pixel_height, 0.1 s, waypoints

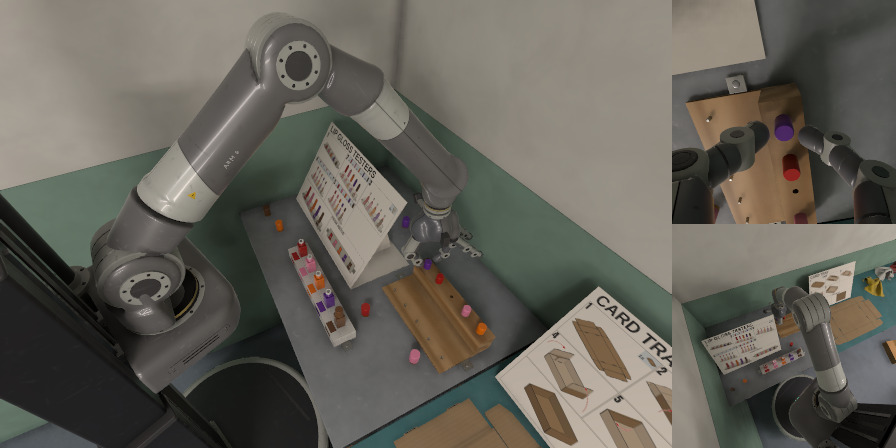R 220 735 582, 6 100 1, 97 -6 23, 26, tips 0 -26 176, 30 124 157, 0 23 178, -30 121 160. Base. Camera 831, -2 72 70, 100 3 0

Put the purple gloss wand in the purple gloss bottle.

R427259086500498499490t500505500i500500500m500496500r500503497 B500500500
